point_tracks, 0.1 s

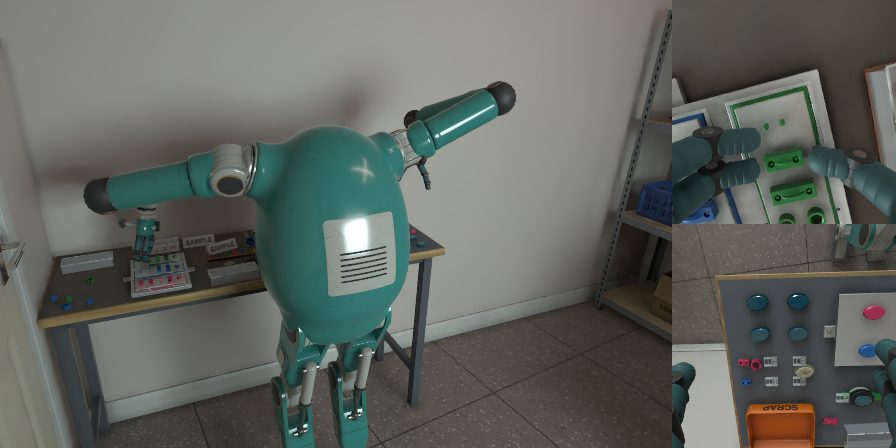R 259 -125 1653, -1 92 38, -92 15 -37, 126, tips 0 -75 146, 12 74 147, -12 74 147. L -624 112 1545, -15 93 33, -8 -35 93, 30, tips 0 24 130, 12 -23 131, -12 -23 131. Base. Camera 722, 1 -93 -38
0: (411.3, 153.7, 1.607)
1: (426.5, 184.8, 1.680)
2: (390.8, 189.8, 1.625)
3: (0.000, -0.075, 0.146)
4: (0.012, 0.074, 0.147)
5: (-0.012, 0.074, 0.147)
10: (145.1, 223.2, 1.505)
11: (146.9, 254.2, 1.569)
12: (142.4, 260.5, 1.522)
13: (0.000, 0.024, 0.130)
14: (0.012, -0.023, 0.131)
15: (-0.012, -0.023, 0.131)
base: (0.000, 0.000, 0.000)

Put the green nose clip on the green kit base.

0: (411.3, 153.8, 1.607)
1: (426.6, 184.9, 1.680)
2: (390.8, 189.9, 1.625)
10: (137.6, 221.1, 1.489)
11: (140.1, 252.5, 1.552)
12: (136.0, 258.7, 1.507)
13: (0.000, 0.023, 0.130)
14: (0.012, -0.022, 0.131)
